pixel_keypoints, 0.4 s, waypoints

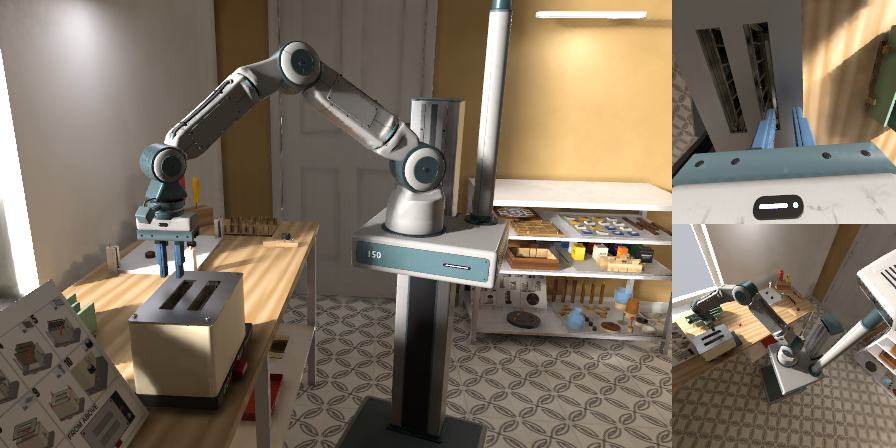R -337 97 1082, -1 96 29, -100 -3 6, 22. Base. Camera 623, 1 -96 -29

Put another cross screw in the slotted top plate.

R364464628376539624358538624 B500500500
